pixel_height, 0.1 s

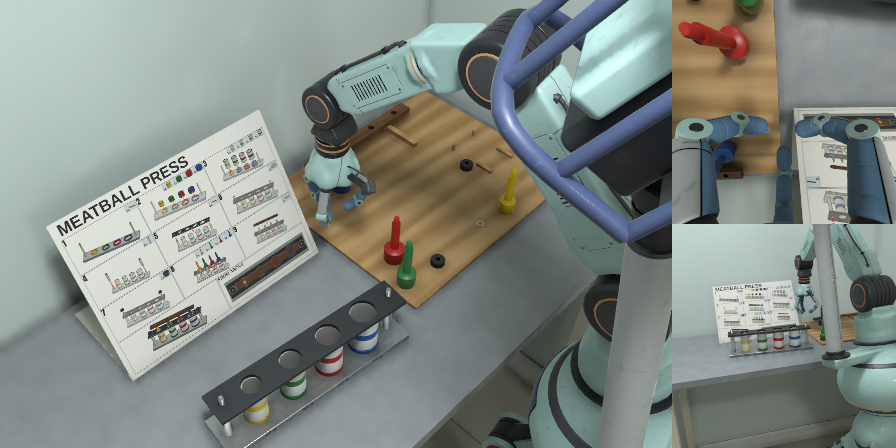R -11 1014 994, -1 100 -2, -97 -1 -22, 33, tips 0 -28 133, 19 11 133, -19 12 133. Base. Camera 1128, 0 73 69, 100 0 0

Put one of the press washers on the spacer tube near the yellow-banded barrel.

R326201096502479500496t500505500i499500500m501500500 B500500500
